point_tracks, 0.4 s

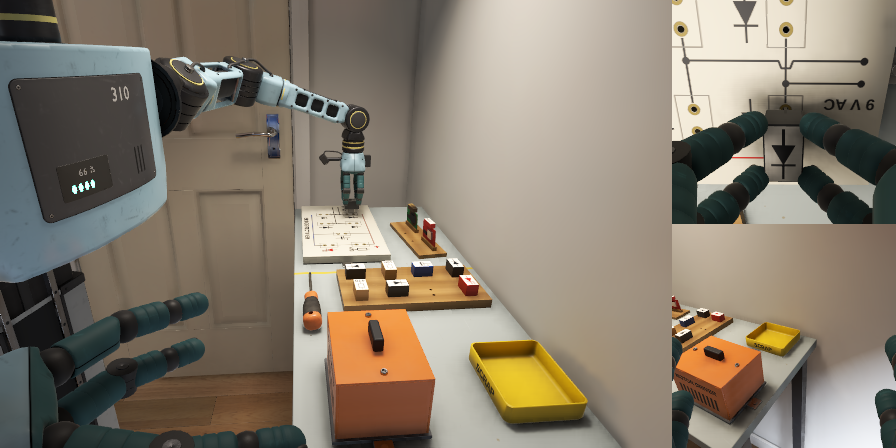R -67 95 239, 81 -4 59, 57 34 -75, 112, tips 19 -66 131, 19 66 131, -19 66 131, -19 -66 131. L 43 -72 1164, -2 93 37, -8 -37 92, 17, tips 19 16 130, 19 -17 131, -19 -17 131, -19 16 131. Base. Camera 435, 1 -93 -37
0: (-67.7, 470.5, 0.168)
1: (185.7, 328.0, 0.288)
2: (271.1, 479.8, 0.189)
3: (0.019, -0.066, 0.131)
4: (0.019, 0.066, 0.131)
5: (-0.019, 0.066, 0.131)
6: (-0.019, -0.066, 0.131)
10: (351.8, 155.2, 1.119)
11: (349.6, 195.3, 1.181)
12: (351.2, 199.5, 1.147)
13: (0.019, 0.016, 0.130)
14: (0.019, -0.017, 0.131)
15: (-0.019, -0.017, 0.131)
16: (-0.019, 0.016, 0.131)
base: (0.000, 0.000, 0.000)

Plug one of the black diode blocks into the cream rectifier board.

0: (-67.9, 470.7, 0.168)
1: (185.5, 327.9, 0.288)
2: (270.9, 479.6, 0.189)
10: (350.7, 155.9, 1.122)
11: (349.0, 196.9, 1.176)
12: (349.9, 199.3, 1.155)
13: (0.019, -0.006, 0.119)
14: (0.019, 0.018, 0.109)
15: (-0.019, 0.018, 0.109)
16: (-0.019, -0.019, 0.109)
